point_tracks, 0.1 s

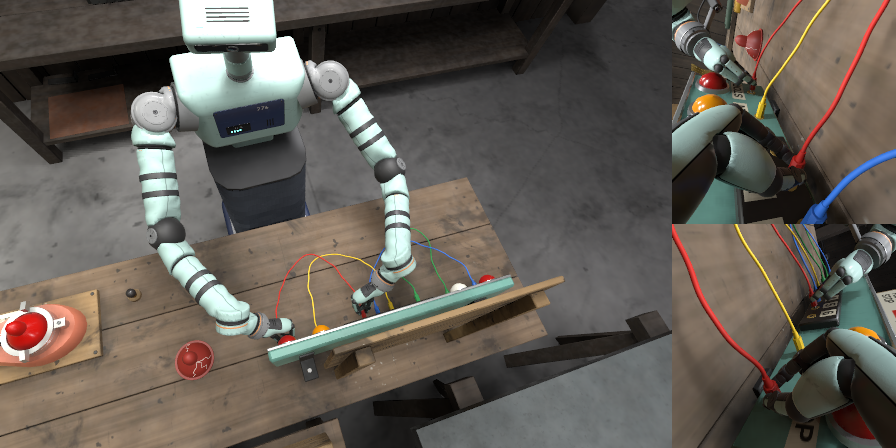R -137 317 1026, 10 75 66, 95 -27 16, 0, tips 12 30 104, 15 48 105, 6 37 53. L 76 249 1075, 5 78 63, 94 -25 24, 0, tips 13 -30 105, 14 -48 106, 6 -37 53. Base. Camera 1128, 8 -42 -91
0: (275.9, 313.5, 0.947)
1: (281.2, 340.5, 1.024)
2: (288.4, 338.1, 1.028)
3: (0.012, 0.030, 0.104)
4: (0.015, 0.048, 0.105)
5: (0.006, 0.037, 0.053)
10: (361.4, 281.8, 0.999)
11: (365.0, 309.2, 1.077)
12: (358.5, 311.4, 1.072)
13: (0.013, -0.030, 0.105)
14: (0.014, -0.048, 0.106)
15: (0.006, -0.037, 0.053)
base: (0.000, 0.000, 0.000)

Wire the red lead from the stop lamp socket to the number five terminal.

0: (276.7, 315.7, 0.946)
1: (282.0, 342.6, 1.023)
2: (289.1, 340.2, 1.027)
3: (0.014, 0.054, 0.093)
4: (0.017, 0.026, 0.093)
10: (362.2, 284.0, 0.998)
11: (365.8, 311.2, 1.076)
12: (359.2, 313.5, 1.071)
13: (0.014, -0.056, 0.093)
14: (0.018, -0.023, 0.093)
